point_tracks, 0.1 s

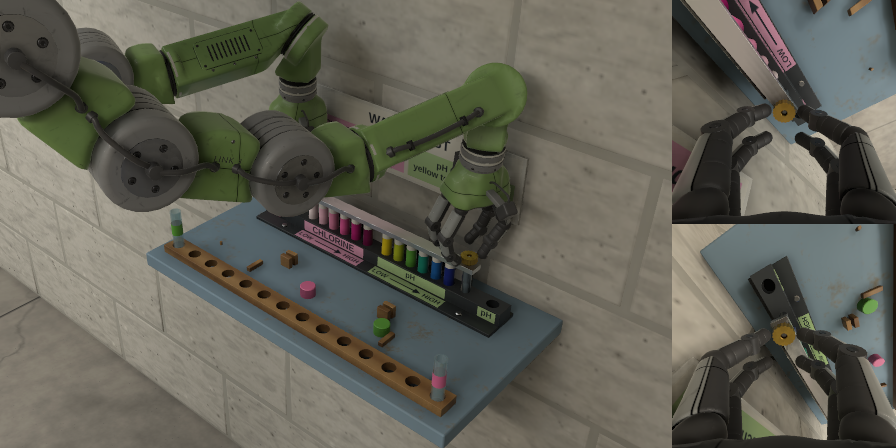R 187 33 1199, -5 78 62, -92 21 -34, 28, tips 18 -22 147, 18 22 147, -18 21 147, -18 -22 146. L -65 -90 1389, -3 78 62, -98 11 -18, 28, tips 18 22 147, 18 -22 147, -18 -22 146, -18 22 146. Base. Camera 770, 1 -84 -54
0: (475.9, 178.5, 1.125)
1: (476.7, 241.8, 1.208)
2: (448.4, 248.9, 1.191)
3: (0.018, -0.022, 0.147)
4: (0.018, 0.022, 0.147)
5: (-0.018, 0.021, 0.147)
6: (-0.018, -0.022, 0.146)
10: (296.9, 108.8, 1.314)
11: (282.7, 171.6, 1.384)
12: (310.8, 168.8, 1.393)
13: (0.018, 0.022, 0.147)
14: (0.018, -0.022, 0.147)
15: (-0.018, -0.022, 0.146)
16: (-0.018, 0.022, 0.146)
base: (0.000, 0.000, 0.000)

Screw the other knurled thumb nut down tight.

0: (473.5, 178.8, 1.124)
1: (466.5, 240.1, 1.211)
2: (450.2, 254.9, 1.179)
5: (-0.018, 0.021, 0.146)
6: (-0.018, -0.021, 0.146)
10: (293.0, 107.7, 1.317)
11: (281.1, 175.9, 1.373)
12: (303.6, 166.9, 1.399)
